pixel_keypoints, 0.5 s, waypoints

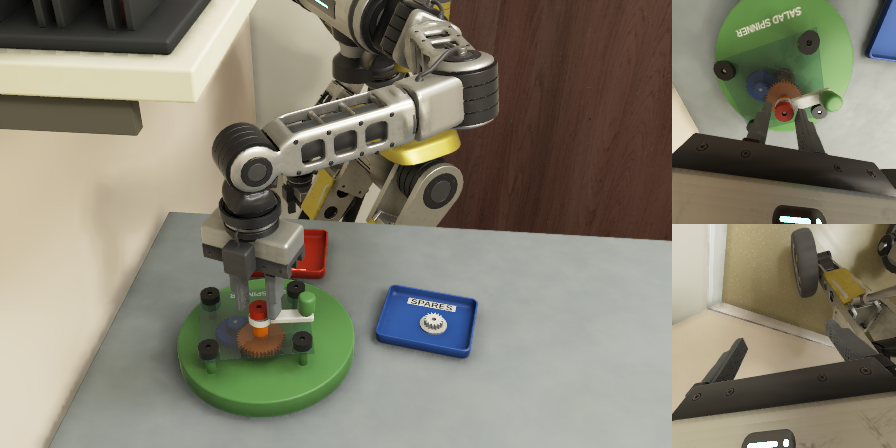R -93 -11 1873, 0 82 58, 45 51 -73, 110. L -97 99 873, 0 81 58, 93 22 -30, 33. Base. Camera 1532, 0 -82 -58

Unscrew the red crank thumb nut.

R463436500 L415500501421641482423595518
